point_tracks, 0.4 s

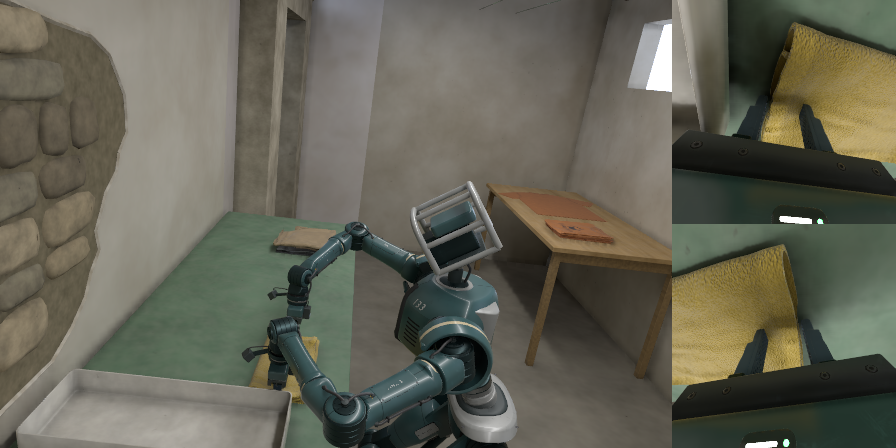R -136 367 1565, -11 98 16, 5 -16 99, 44. L -153 449 1315, -10 89 45, 7 -45 89, 43. Base. Camera 866, 10 -95 -31
0: (296.0, 302.3, 1.546)
1: (290.9, 342.2, 1.534)
2: (293.6, 334.4, 1.597)
10: (280.0, 356.4, 1.260)
11: (279.7, 382.0, 1.343)
12: (275.7, 399.5, 1.287)
base: (0.000, 0.000, 0.000)

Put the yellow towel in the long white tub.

0: (295.7, 303.0, 1.544)
1: (291.0, 342.4, 1.535)
2: (293.2, 336.2, 1.588)
10: (279.8, 356.4, 1.264)
11: (279.5, 382.9, 1.342)
12: (276.2, 397.6, 1.296)
